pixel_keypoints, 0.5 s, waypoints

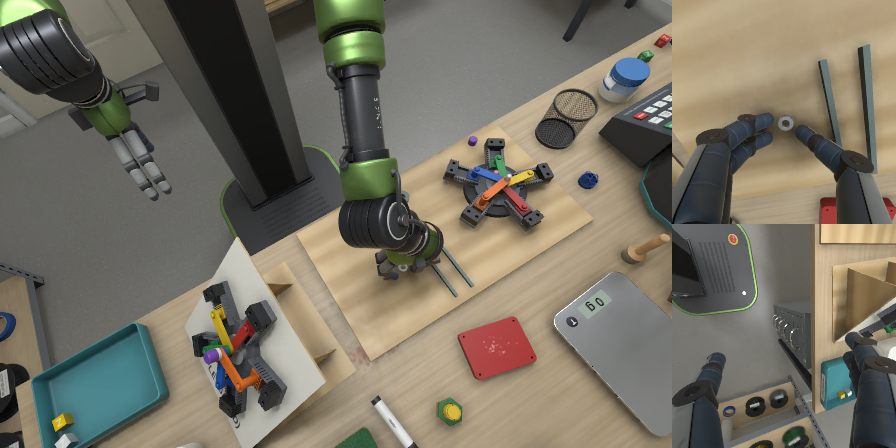R -321 -102 638, 22 63 75, 45 61 -65, 126, tips 0 -75 146, 12 74 147, -12 74 147. L 128 83 691, 3 42 90, 99 -12 2, 23, tips 0 21 146, 12 -19 147, -12 -19 146. Base. Camera 697, -8 -42 -90

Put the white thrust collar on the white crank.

R269323500312382500322446500i500500500m500500500 L577528500573563500560565500t500490500i500509500m500507500 B500500500
